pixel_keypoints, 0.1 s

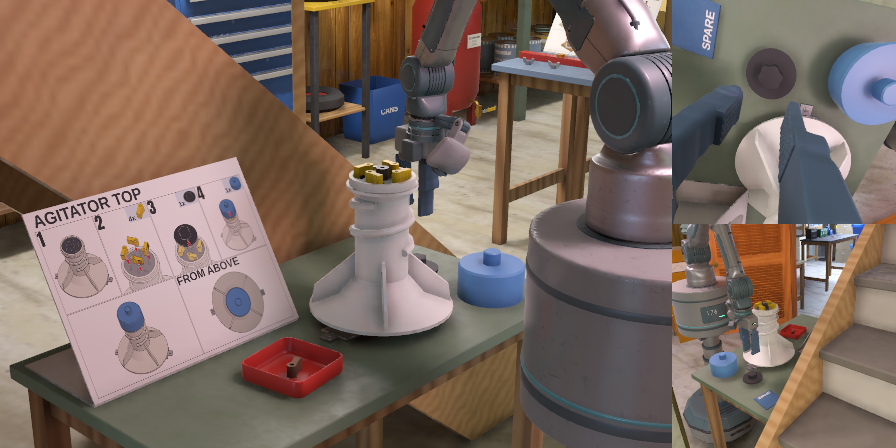R 162 -29 1973, 0 94 33, 64 25 -73, 40. Base. Camera 778, 0 -94 -34

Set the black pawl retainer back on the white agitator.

R588417512576502512597515512 B500500500
